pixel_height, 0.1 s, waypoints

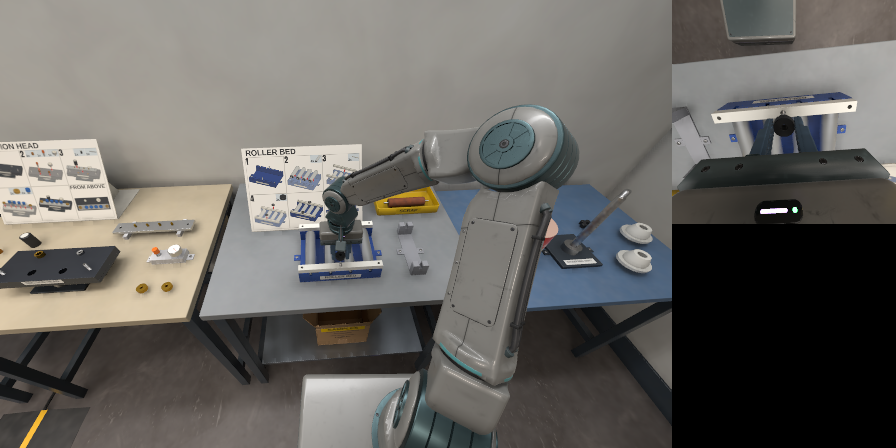R 13 606 472, 0 100 1, -100 0 -6, 29. Base. Camera 726, 0 71 70, 100 0 0

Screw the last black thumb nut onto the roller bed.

R340257101500502500490 B500500500
